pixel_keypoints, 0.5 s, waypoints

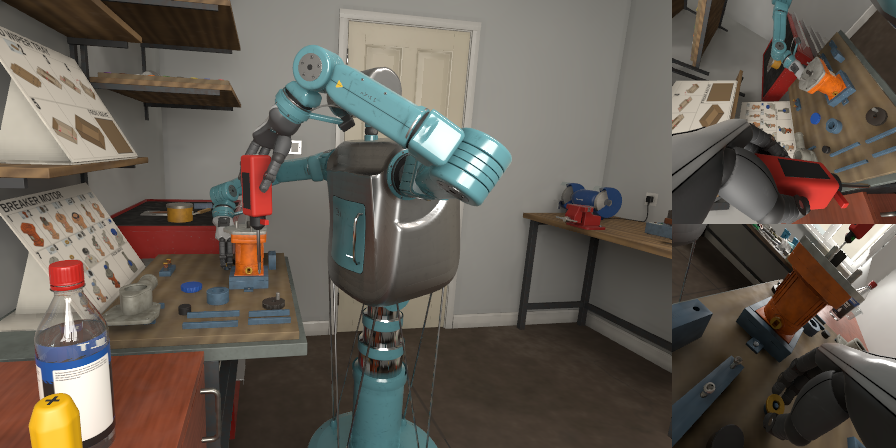R -329 115 1203, -4 98 19, 18 19 -97, 21, tips 15 29 124, 24 66 125, 7 64 125. L -142 -74 716, -32 95 -5, 62 17 -77, 36, tips 16 -20 125, 22 -72 126, 5 -72 126. Base. Camera 392, 3 -98 -19

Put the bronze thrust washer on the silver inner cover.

R390474492391532486390535498t500504499i499500500m500498499 L442343500426438508416435492t502473493i498519494m500508498
